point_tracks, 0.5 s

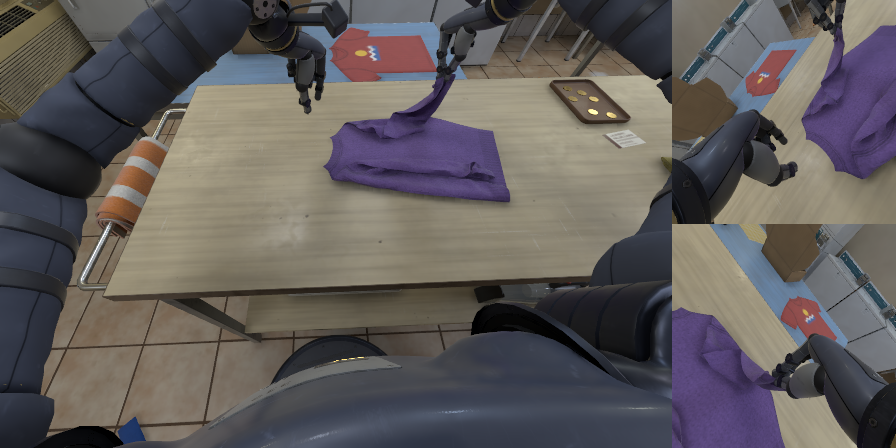R 238 -332 551, 1 53 85, -44 -76 48, 0, tips 15 39 125, 25 47 125, 7 51 126, -10 43 56, -22 42 51. L -46 -247 498, 0 53 85, -39 78 -49, 18, tips 15 -24 125, 15 -70 126, 7 -44 75, -10 -40 66, -22 -39 60. Base. Head -15 58. Camera 1295, 0 -53 -85
0: (467.6, 2.5, 0.449)
1: (446.4, 74.3, 0.546)
2: (440.5, 70.0, 0.556)
3: (0.015, 0.039, 0.125)
4: (0.025, 0.047, 0.125)
5: (0.007, 0.051, 0.126)
6: (-0.010, 0.043, 0.056)
7: (-0.022, 0.042, 0.051)
10: (305.6, 26.8, 0.397)
11: (307.5, 104.1, 0.489)
12: (315.8, 93.8, 0.508)
13: (0.015, -0.024, 0.125)
14: (0.015, -0.070, 0.126)
15: (0.007, -0.044, 0.075)
16: (-0.010, -0.040, 0.066)
17: (-0.022, -0.039, 0.060)
base: (0.000, 0.000, 0.000)
head: (-0.261, 1.013)

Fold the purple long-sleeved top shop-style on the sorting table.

0: (489.0, 16.0, 0.429)
1: (463.9, 87.7, 0.526)
2: (455.5, 83.9, 0.534)
3: (0.020, 0.078, 0.103)
4: (0.017, 0.030, 0.116)
5: (0.004, 0.032, 0.114)
6: (-0.010, 0.044, 0.055)
7: (-0.021, 0.041, 0.051)
10: (305.6, 26.9, 0.397)
11: (307.5, 104.2, 0.489)
12: (315.8, 93.9, 0.508)
17: (-0.021, -0.039, 0.059)
